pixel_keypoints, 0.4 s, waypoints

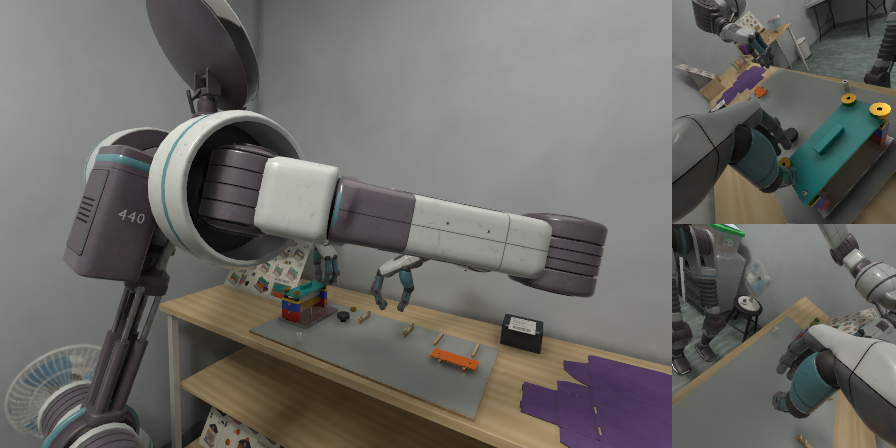R 167 239 1014, -4 99 14, -94 -9 34, 31, tips 21 32 153, 34 83 155, 9 84 154. L -46 218 1352, -3 99 14, -64 -13 76, 31, tips 24 -32 154, 34 -84 155, 9 -84 154. Camera 550, 4 -99 -14

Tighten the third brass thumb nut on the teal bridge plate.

R557559500565620498545615501t501500500 L489536503484577506494584500t497499500i500499500m500500500
